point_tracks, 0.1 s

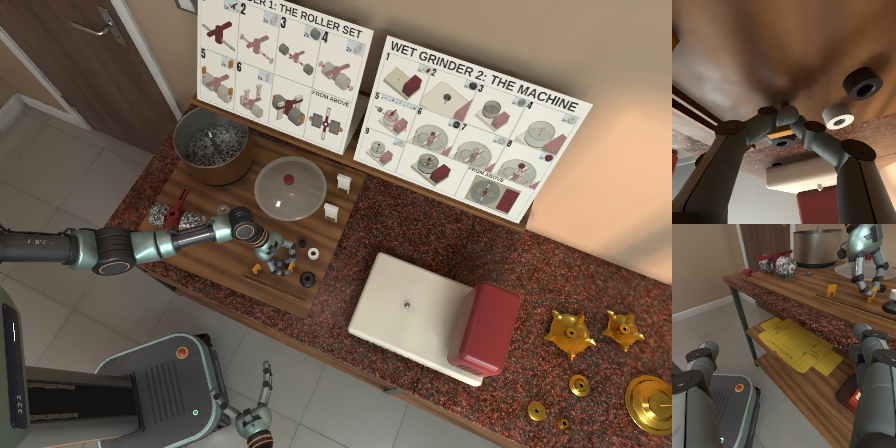R -249 412 1131, -41 -69 60, 91 -39 16, 126, tips 0 -74 146, 12 74 147, -12 74 147. L -143 119 1312, 45 51 73, 65 -75 13, 5, tips 0 14 144, 12 5 141, -12 -22 147. Base. Camera 1300, 0 -38 -92
0: (254.0, 423.6, 1.059)
1: (214.2, 392.1, 1.119)
2: (266.4, 367.1, 1.143)
3: (0.000, -0.074, 0.146)
4: (0.012, 0.074, 0.147)
5: (-0.012, 0.074, 0.147)
10: (265.7, 243.1, 1.225)
11: (290.9, 258.8, 1.314)
12: (285.5, 265.0, 1.310)
13: (0.000, 0.014, 0.144)
14: (0.012, 0.005, 0.141)
15: (-0.012, -0.022, 0.147)
base: (0.000, 0.000, 0.000)

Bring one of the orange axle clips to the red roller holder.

0: (254.0, 423.6, 1.059)
1: (214.2, 392.1, 1.119)
2: (266.4, 367.0, 1.143)
3: (0.000, -0.075, 0.146)
4: (0.012, 0.073, 0.147)
5: (-0.012, 0.073, 0.147)
10: (265.8, 243.2, 1.225)
11: (290.4, 259.5, 1.314)
12: (286.0, 264.5, 1.311)
13: (0.000, -0.001, 0.137)
14: (0.012, 0.008, 0.139)
15: (-0.012, 0.001, 0.139)
